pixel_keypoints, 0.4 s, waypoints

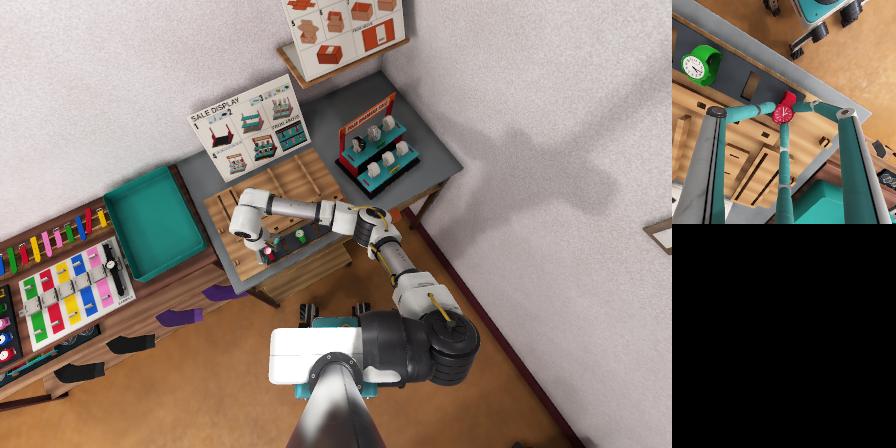R -255 99 1133, 0 35 94, -87 47 -18, 30, tips 0 -21 199, 18 11 199, -18 11 199. Base. Camera 1155, 0 -36 -93

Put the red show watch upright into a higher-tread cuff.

R423518472435530474427536476t500511497i490491496m511491496 B500500500
